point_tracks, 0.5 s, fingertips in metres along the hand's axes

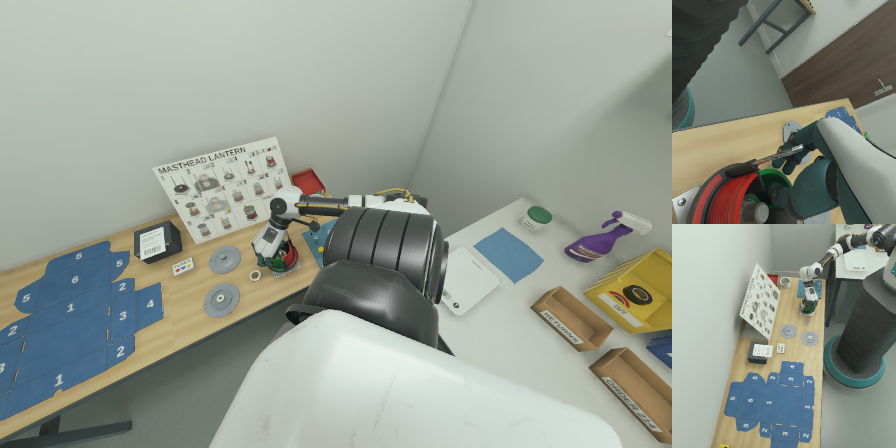R -211 113 734, -22 55 81, -47 67 -58, 15, tips 15 32 124, 24 61 125, 6 62 125, -10 42 64, -22 40 58. Base. Head -69 54. Camera 1553, 0 -59 -81
0: (270.2, 239.7, 0.637)
1: (274.0, 253.6, 0.744)
2: (267.3, 261.7, 0.724)
3 thumb: (0.015, 0.032, 0.124)
4 index: (0.024, 0.061, 0.125)
5 middle: (0.006, 0.062, 0.125)
6 ring: (-0.010, 0.042, 0.064)
7 little: (-0.022, 0.040, 0.058)
base: (0.000, 0.000, 0.000)
head: (-1.196, 0.940)

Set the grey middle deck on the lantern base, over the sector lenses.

0: (249.5, 238.8, 0.595)
1: (257.5, 254.0, 0.702)
2: (249.9, 262.8, 0.681)
3 thumb: (0.014, 0.031, 0.124)
6 ring: (-0.010, 0.041, 0.065)
7 little: (-0.021, 0.040, 0.059)
head: (-1.195, 0.940)
